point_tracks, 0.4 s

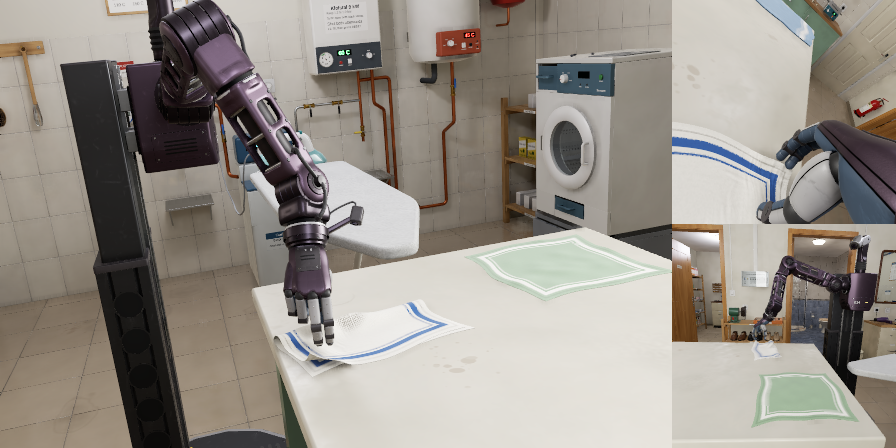R -17 146 867, 10 93 35, 3 35 -94, 44, tips 13 11 105, 20 68 105, 5 68 106, -8 34 55, -18 33 50. Camera 425, -9 -96 -27
0: (313.4, 248.5, 0.824)
1: (322.5, 315.0, 0.897)
2: (322.8, 338.1, 0.837)
3: (0.013, 0.011, 0.105)
4: (0.020, 0.068, 0.105)
5: (0.005, 0.068, 0.106)
6: (-0.008, 0.034, 0.055)
7: (-0.018, 0.033, 0.050)

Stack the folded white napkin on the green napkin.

0: (313.4, 230.5, 0.835)
1: (319.5, 302.4, 0.899)
2: (325.4, 320.3, 0.838)
3: (0.012, 0.011, 0.104)
7: (-0.017, 0.033, 0.049)
